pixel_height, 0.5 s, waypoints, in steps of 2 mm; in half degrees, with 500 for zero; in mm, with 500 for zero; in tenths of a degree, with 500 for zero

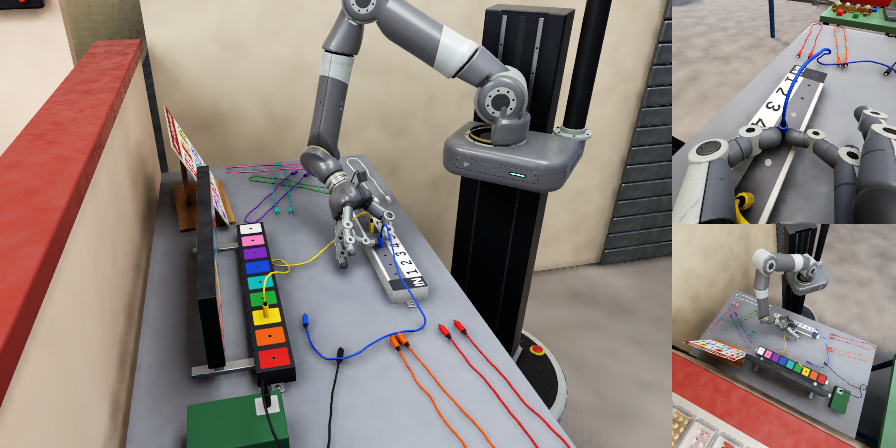R 97 686 1156, 52 52 -68, -80 2 -60, 4, tips 0 -15 159, 30 99 174, 0 11 162, -30 100 174. Base. Camera 1535, -1 48 88, 100 1 0

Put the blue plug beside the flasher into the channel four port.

R378241425500500500510t500495498i500525483m500505499r500525483 B500500500
